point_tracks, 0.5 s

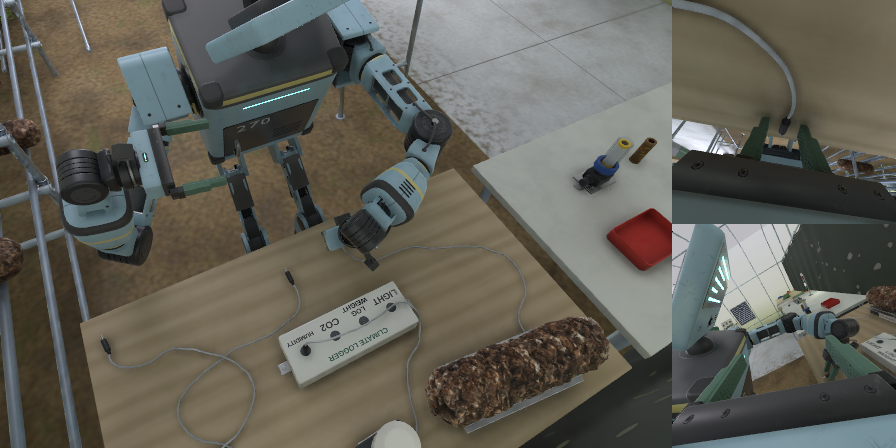R -226 -129 750, 91 -26 32, 35 89 -28, 110. L 4 27 1060, -25 5 97, -91 33 -25, 40. Base. Camera 1768, 3 -56 -83
0: (138.7, 165.4, 0.711)
1: (200.2, 121.6, 0.768)
2: (219.4, 182.5, 0.731)
10: (349.9, 231.9, 0.944)
11: (325.7, 237.5, 1.053)
12: (347.1, 229.5, 1.068)
base: (0.000, 0.000, 0.000)

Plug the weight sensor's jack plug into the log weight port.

0: (138.7, 165.3, 0.711)
1: (200.2, 121.5, 0.768)
2: (219.4, 182.4, 0.731)
10: (349.9, 231.9, 0.944)
11: (332.9, 234.8, 1.058)
12: (340.0, 232.2, 1.063)
